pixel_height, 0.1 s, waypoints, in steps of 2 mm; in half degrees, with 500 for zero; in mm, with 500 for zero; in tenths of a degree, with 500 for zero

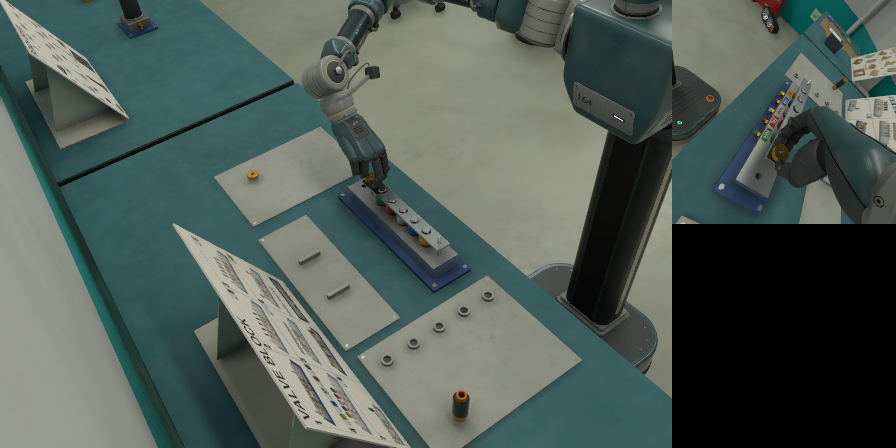R -16 842 960, 0 100 1, 59 0 -81, 16, tips 9 31 123, 24 62 125, 5 62 125, -10 43 56, -22 42 51. Base. Camera 1733, -8 71 70, 99 11 0

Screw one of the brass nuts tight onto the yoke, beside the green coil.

R369175445499530501484t509524491i497488495m501486494r500500500l501500501 B499499500
